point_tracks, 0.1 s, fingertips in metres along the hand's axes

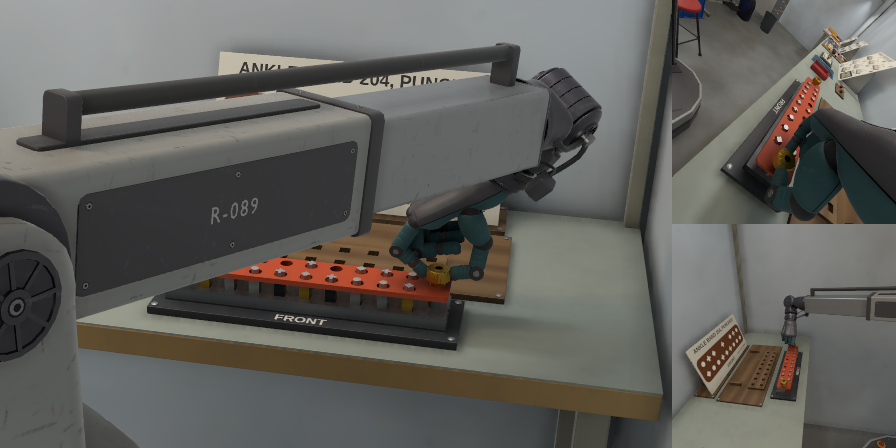R 113 63 1240, -2 91 40, -99 -8 12, 4, tips 17 29 104, 18 65 104, 6 33 79, -8 30 71, -16 31 62. Base. Camera 604, 3 -91 -41
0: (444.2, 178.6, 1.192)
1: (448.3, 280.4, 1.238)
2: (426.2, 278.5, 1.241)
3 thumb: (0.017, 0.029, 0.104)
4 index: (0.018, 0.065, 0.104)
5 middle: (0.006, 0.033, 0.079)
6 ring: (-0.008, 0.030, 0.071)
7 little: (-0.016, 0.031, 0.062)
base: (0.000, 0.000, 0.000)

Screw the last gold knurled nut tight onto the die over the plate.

0: (445.1, 179.0, 1.191)
1: (445.5, 282.3, 1.234)
2: (429.6, 277.4, 1.244)
3 thumb: (0.019, 0.040, 0.099)
4 index: (0.020, 0.054, 0.099)
5 middle: (0.006, 0.032, 0.075)
6 ring: (-0.008, 0.029, 0.067)
7 little: (-0.016, 0.030, 0.059)
